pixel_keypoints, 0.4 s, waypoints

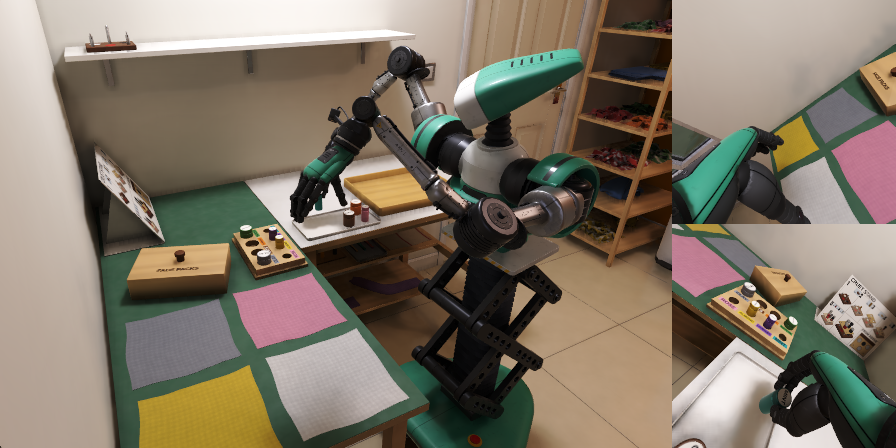R -63 -102 1684, 1 89 46, -90 21 -38, 19, tips 16 29 124, 24 62 126, 6 64 126, -10 43 56, -22 42 51. L -35 -36 1005, 0 89 46, 86 -24 45, 96, tips 15 12 123, 21 -106 124, 4 -106 125, -13 -107 122, -28 -104 102. Base. Camera 815, 0 -88 -47

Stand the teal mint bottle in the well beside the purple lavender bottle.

R465415481469462480464463484t501515495i498492497m500492497r499501499l500500500 L482394500 B500500500
